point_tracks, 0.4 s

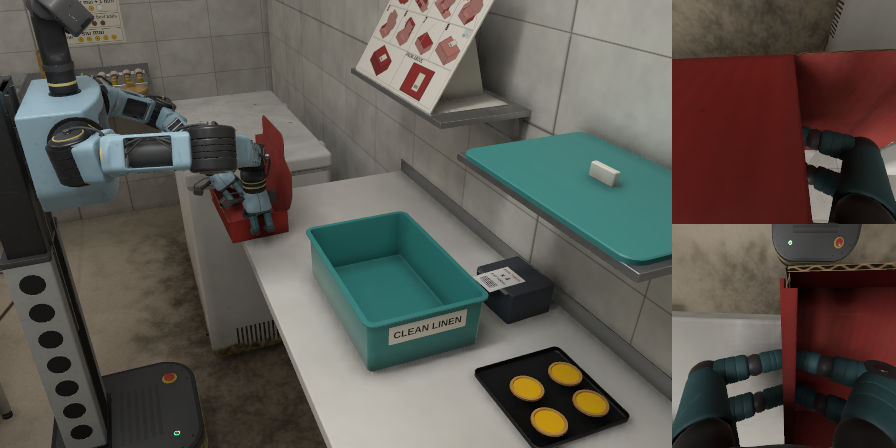R -201 32 1487, 4 90 43, -37 -39 85, 2, tips 19 -4 104, 19 14 104, -19 14 104, -19 -4 102. L -273 -69 1662, 53 64 56, -33 -45 83, 0, tips 19 6 108, 19 -7 108, -19 -6 108, -19 7 108. Base. Camera 1602, -1 -87 -48
0: (254.4, 193.4, 1.435)
1: (260.2, 237.0, 1.477)
2: (258.1, 233.6, 1.496)
3: (0.019, -0.004, 0.104)
4: (0.019, 0.014, 0.104)
5: (-0.019, 0.014, 0.104)
6: (-0.019, -0.004, 0.102)
10: (216.7, 171.5, 1.595)
11: (242.2, 198.2, 1.671)
12: (243.5, 201.0, 1.654)
13: (0.019, 0.006, 0.108)
14: (0.019, -0.007, 0.108)
15: (-0.019, -0.006, 0.108)
16: (-0.019, 0.007, 0.108)
base: (0.000, 0.000, 0.000)

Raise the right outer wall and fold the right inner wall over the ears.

0: (254.7, 199.4, 1.445)
1: (260.6, 243.0, 1.484)
2: (258.8, 240.1, 1.501)
3: (0.019, -0.003, 0.103)
4: (0.019, 0.010, 0.101)
5: (-0.019, 0.009, 0.101)
6: (-0.019, 0.002, 0.101)
10: (216.6, 171.6, 1.596)
11: (242.2, 198.2, 1.671)
12: (243.5, 201.0, 1.654)
13: (0.019, 0.002, 0.105)
14: (0.019, 0.000, 0.103)
15: (-0.019, 0.000, 0.102)
16: (-0.019, 0.000, 0.103)
